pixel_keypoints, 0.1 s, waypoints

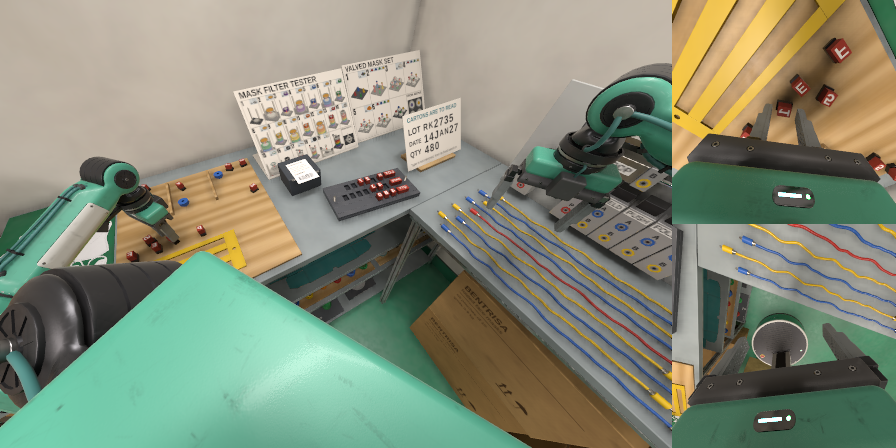R 374 -22 442, 0 63 78, 87 38 -31, 110. L -479 30 639, 0 64 77, -91 -33 27, 35. Base. Head 29 51. Camera 562, 0 -63 -78

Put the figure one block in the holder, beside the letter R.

R738406499652465499726501500 L306474511328512509341522509 B500500500
